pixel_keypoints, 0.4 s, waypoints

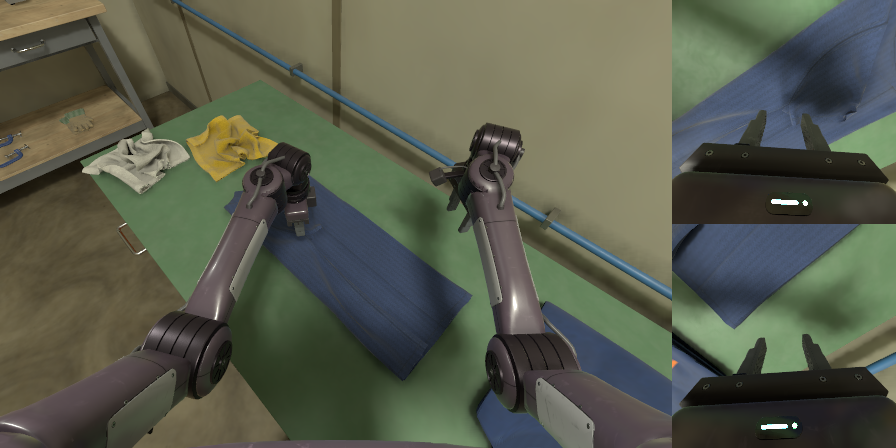R 275 -16 738, 0 57 82, -23 -80 56, 51. L -90 -6 801, -1 51 86, -15 -85 51, 49. Base. Head 0 52. Camera 1534, 0 -61 -79

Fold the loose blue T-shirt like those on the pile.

R646459496634527500618494493 L497503475493527476500564471 B500500500
